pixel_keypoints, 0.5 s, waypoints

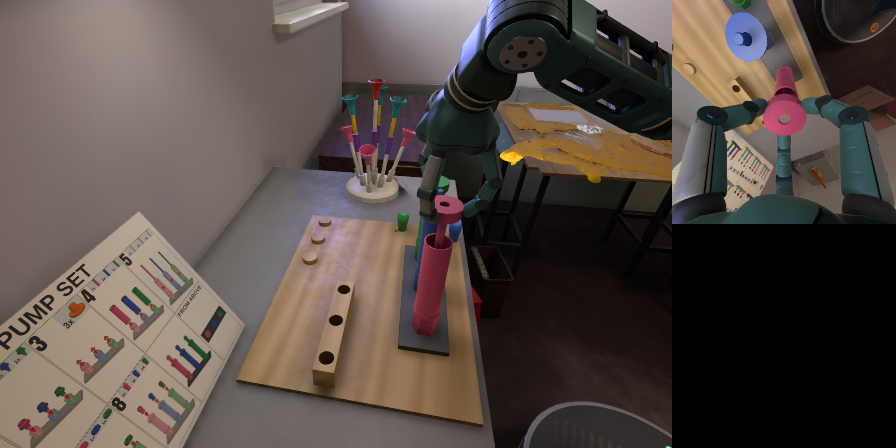R 153 -27 513, 2 83 56, 30 53 -79, 44, tips 0 -30 152, 27 16 152, -25 15 152. Base. Camera 549, -2 -83 -56

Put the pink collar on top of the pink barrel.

R617374525596479510614505533t500519492i476484487m523488489 B500500500
